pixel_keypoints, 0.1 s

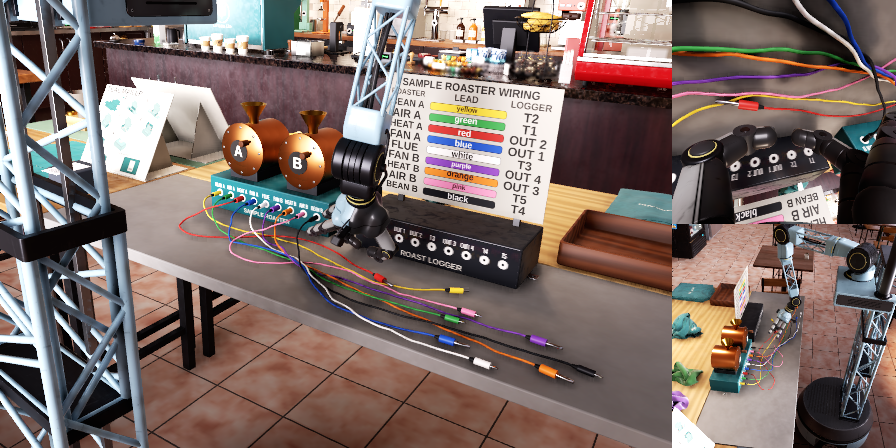R 63 57 1305, 7 62 78, -80 -43 42, 17, tips 0 -21 158, 30 124 157, 0 19 160, -30 124 157. Base. Camera 586, 3 -93 -36

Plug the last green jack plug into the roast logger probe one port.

R523477484538538479528527481t500500500i500500500m500500500r500500500 B500500500
